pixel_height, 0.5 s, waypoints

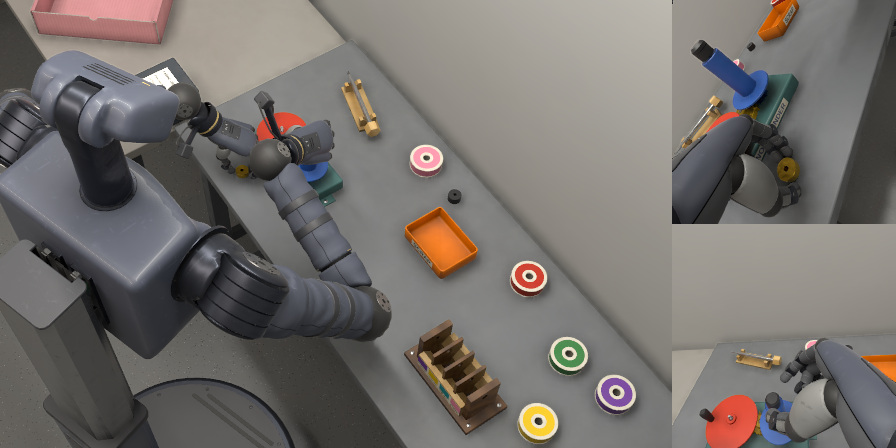R -62 1524 1194, -22 74 63, 95 1 32, 21, tips 15 22 124, 15 72 125, 6 44 74, -10 40 66, -21 39 60. L -201 1713 1239, 0 100 0, -99 0 10, 32, tips 14 -24 124, 23 -71 125, 6 -70 126, -10 -43 57, -22 -41 52. Base. Camera 1732, 0 84 54, 100 0 0

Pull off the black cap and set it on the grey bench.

R305134187500500499499t500500500i500500500m500500500r500500500l500500499 L240160041500506500504t501502500i500499500m500497500r500502507l501502507 B500500500
